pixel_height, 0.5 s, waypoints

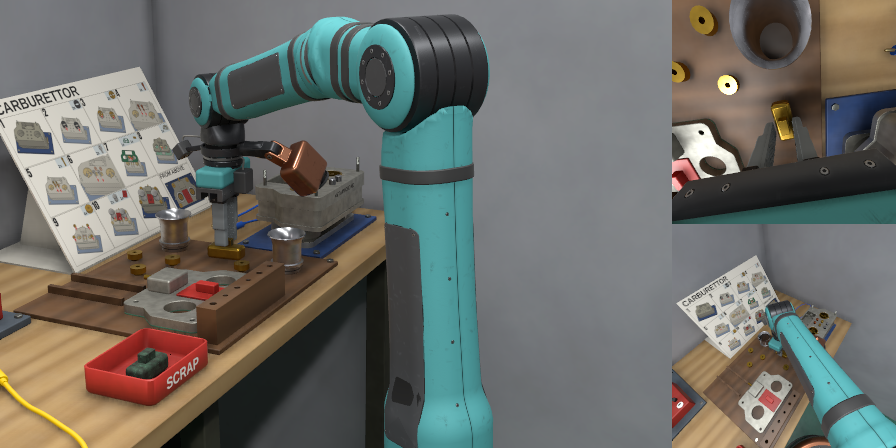R -180 501 1544, 0 100 0, 33 0 95, 24. Camera 539, 0 30 95, 100 0 0

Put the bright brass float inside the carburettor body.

R225234038500500500494
